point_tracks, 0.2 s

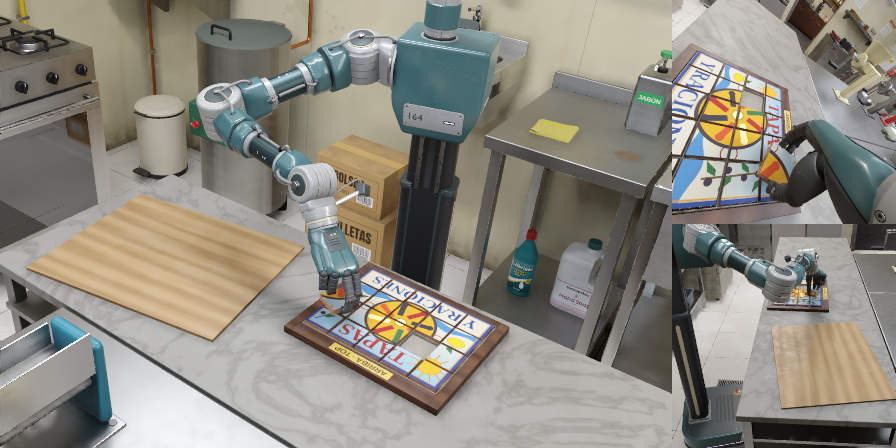R 6 137 1359, -7 85 52, 48 49 -73, 49, tips 15 15 124, 23 79 125, 6 79 125, -10 42 56, -22 42 51. Base. Camera 897, 6 -85 -52
0: (342.9, 242.4, 1.296)
1: (329.6, 285.3, 1.384)
2: (347.2, 305.8, 1.334)
3: (0.015, 0.015, 0.124)
4: (0.023, 0.079, 0.125)
5: (0.006, 0.079, 0.125)
6: (-0.010, 0.042, 0.056)
7: (-0.022, 0.042, 0.051)
base: (0.000, 0.000, 0.000)

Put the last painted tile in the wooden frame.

0: (376.3, 253.2, 1.280)
1: (360.8, 298.8, 1.360)
2: (379.6, 314.1, 1.324)
3: (0.016, 0.030, 0.122)
4: (0.023, 0.071, 0.124)
5: (0.006, 0.072, 0.124)
6: (-0.011, 0.042, 0.056)
7: (-0.021, 0.042, 0.051)
